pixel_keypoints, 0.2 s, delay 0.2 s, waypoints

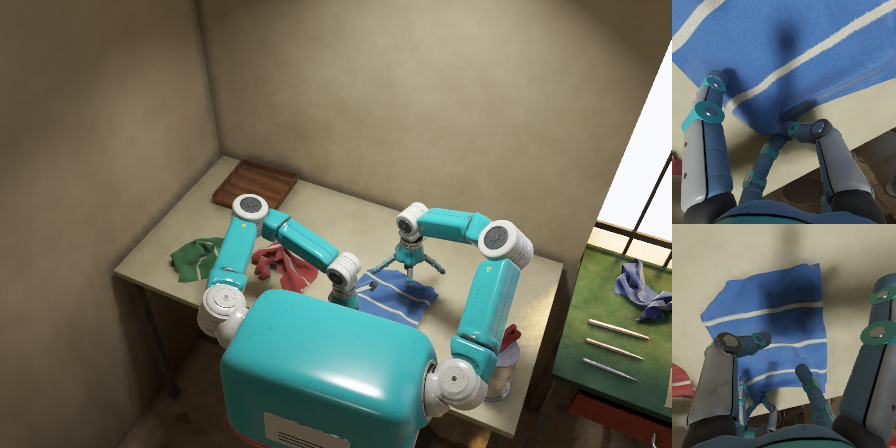R 199 139 1750, 1 71 71, -2 71 -71, 41, tips 0 -27 123, 96 0 108, 0 27 123, -95 0 110. L 21 267 1746, 1 71 71, 93 25 -26, 0, tips 0 7 121, 76 0 122, 0 -4 119, -75 0 122. Base. Camera 1460, 0 -71 -71

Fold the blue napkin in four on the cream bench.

R567521513560552513569578511t500500500i500500500m500501500r498500498 L507601500510643500503640500t500485490i500500500m500522483r500500500 B500500501
